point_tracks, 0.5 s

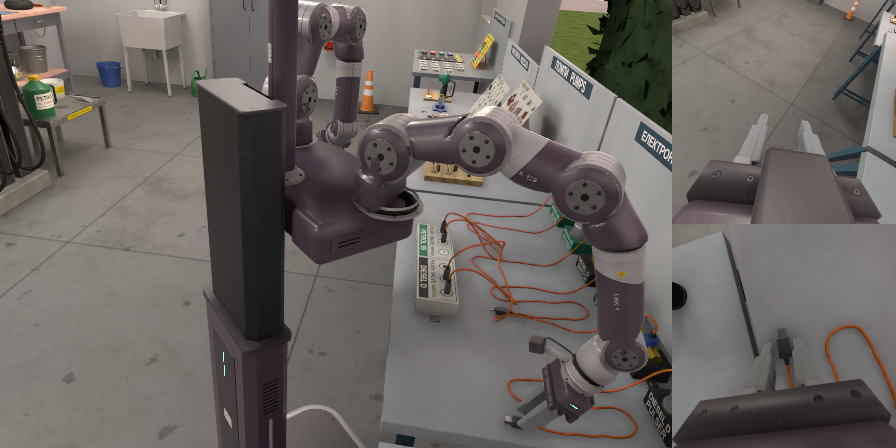R 350 352 908, -48 71 52, 25 -46 85, 27. L -30 -249 1603, -24 11 96, 96 -9 25, 44. Base. Camera 1605, 6 -87 -48
0: (574.0, 379.9, 0.845)
1: (527.0, 425.5, 0.888)
2: (525.2, 405.4, 0.927)
10: (334.8, 135.8, 1.487)
11: (335.3, 145.5, 1.611)
12: (316.3, 146.5, 1.595)
base: (0.000, 0.000, 0.000)

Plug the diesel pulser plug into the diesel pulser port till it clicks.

0: (572.0, 383.8, 0.850)
1: (525.7, 429.2, 0.893)
2: (523.8, 409.1, 0.933)
10: (334.8, 135.8, 1.487)
11: (335.3, 145.5, 1.611)
12: (316.2, 146.5, 1.595)
